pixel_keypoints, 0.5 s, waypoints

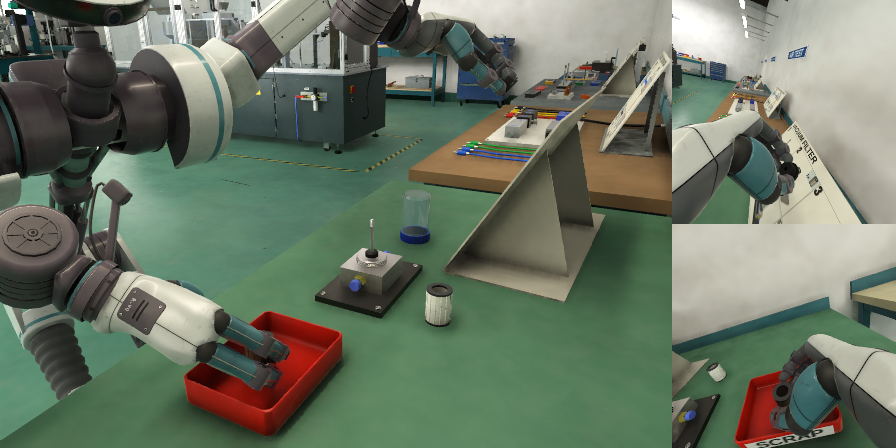R -92 140 586, 57 43 70, 66 26 -70, 44, tips 22 25 153, 30 90 155, 5 91 155. L 264 -232 822, 72 69 3, -44 48 -76, 15, tips 21 -39 153, 34 -76 155, 9 -73 154. Camera 393, -2 -93 -37

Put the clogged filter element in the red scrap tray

R331611478398644485432680479t500499500i500501500m500501500 L608208501659288506661283493t502489497i498510497m500500501
